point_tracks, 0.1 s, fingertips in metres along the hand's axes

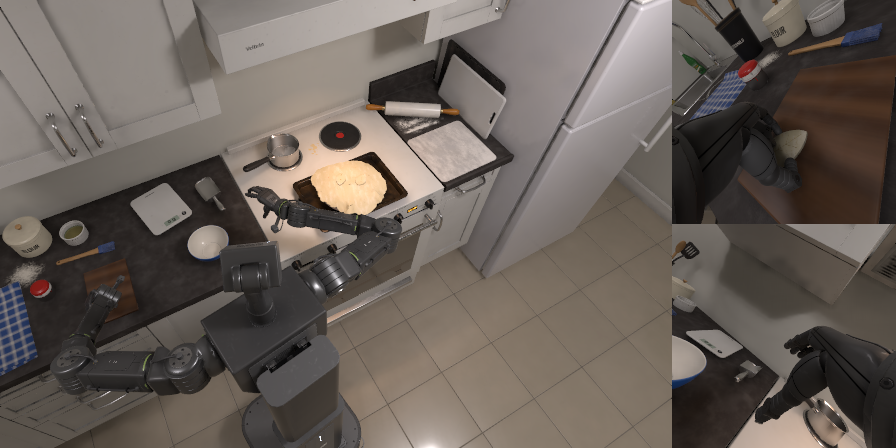R -282 -68 1603, -54 18 82, -56 -80 -19, 81, tips 13 -11 103, 18 89 104, 3 89 105, -11 90 102, -23 87 86. L -802 280 1582, 3 44 90, 98 17 -11, 23, tips 13 -15 91, 13 -64 91, 5 -36 62, -8 -34 56, -18 -33 50. Base. Camera 1465, 0 -58 -82
0: (269.9, 196.0, 1.505)
1: (263.9, 215.3, 1.613)
2: (246.9, 192.3, 1.593)
3 thumb: (0.013, -0.011, 0.103)
4 index: (0.018, 0.089, 0.104)
5 middle: (0.003, 0.089, 0.105)
6 ring: (-0.011, 0.090, 0.102)
7 little: (-0.023, 0.087, 0.086)
10: (87.7, 292.5, 1.474)
11: (111.1, 304.1, 1.579)
12: (99.8, 301.9, 1.584)
13 thumb: (0.013, -0.015, 0.091)
14 index: (0.013, -0.064, 0.091)
15 middle: (0.005, -0.036, 0.062)
16 ring: (-0.008, -0.034, 0.056)
17 little: (-0.018, -0.033, 0.050)
base: (0.000, 0.000, 0.000)

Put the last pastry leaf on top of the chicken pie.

0: (269.7, 196.0, 1.505)
1: (263.8, 215.3, 1.613)
2: (246.8, 192.3, 1.594)
7 little: (-0.023, 0.088, 0.085)
10: (87.7, 292.6, 1.475)
11: (110.7, 304.2, 1.580)
12: (100.3, 302.1, 1.585)
13 thumb: (0.013, -0.016, 0.090)
14 index: (0.013, -0.060, 0.090)
15 middle: (0.005, -0.036, 0.059)
16 ring: (-0.008, -0.034, 0.053)
17 little: (-0.018, -0.033, 0.049)
base: (0.000, 0.000, 0.001)
